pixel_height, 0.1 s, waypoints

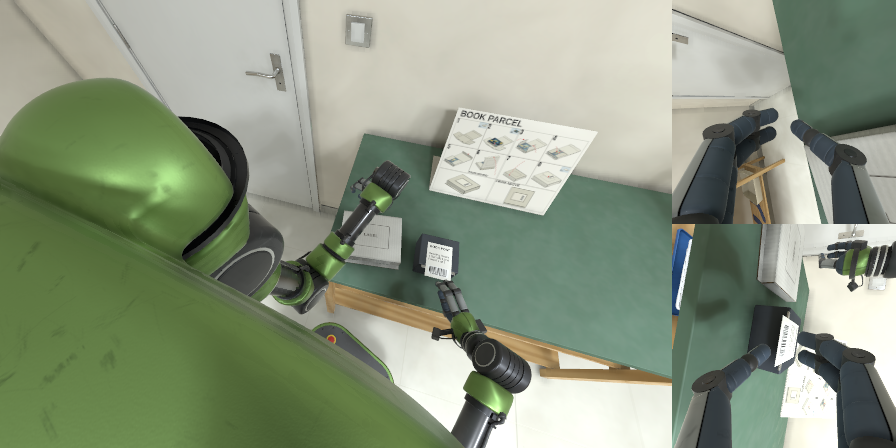R 299 711 185, -15 35 92, -16 -93 33, 29, tips 0 -24 145, 12 23 147, -12 22 147. L 79 703 517, -42 66 62, 51 74 -44, 14, tips 0 16 146, 12 -15 146, -12 -15 147. Base. Camera 809, 0 87 49, 100 0 0

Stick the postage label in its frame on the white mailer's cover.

R445291101500507506501t500500500i500500500m500500500 L359195100497481492499t500500499i500500500m500499500 B500500500
